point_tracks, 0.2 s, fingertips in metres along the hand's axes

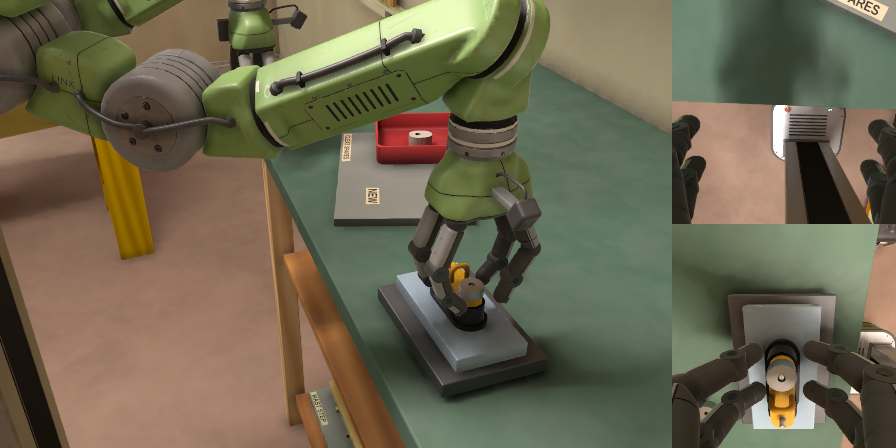R 134 61 699, 4 86 50, -95 19 -26, 30, tips 18 -23 146, 18 23 147, -18 23 147, -18 -23 147. L -128 -199 1143, 3 87 50, 30 47 -83, 126, tips 18 74 147, 18 -74 147, -18 -74 147, -18 74 147. Base. Camera 491, -3 -87 -50
0: (478.0, 176.1, 0.639)
1: (493.0, 279.5, 0.706)
2: (447.6, 290.5, 0.693)
3 thumb: (0.018, -0.023, 0.146)
4 index: (0.018, 0.023, 0.147)
5 middle: (-0.018, 0.023, 0.147)
6 ring: (-0.018, -0.023, 0.147)
10: (248.6, 25.3, 1.083)
11: (265.4, 115.4, 1.082)
12: (246.9, 86.0, 1.204)
13 thumb: (0.018, 0.074, 0.147)
14 index: (0.018, -0.074, 0.147)
15 middle: (-0.018, -0.074, 0.147)
16 ring: (-0.018, 0.074, 0.147)
base: (0.000, 0.000, 0.000)

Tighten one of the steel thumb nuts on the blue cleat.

0: (482.6, 186.0, 0.621)
1: (497.1, 291.1, 0.688)
2: (450.7, 302.5, 0.675)
5 middle: (-0.018, 0.023, 0.146)
6 ring: (-0.018, -0.023, 0.146)
10: (248.4, 25.3, 1.084)
11: (265.1, 115.3, 1.083)
12: (246.7, 86.0, 1.204)
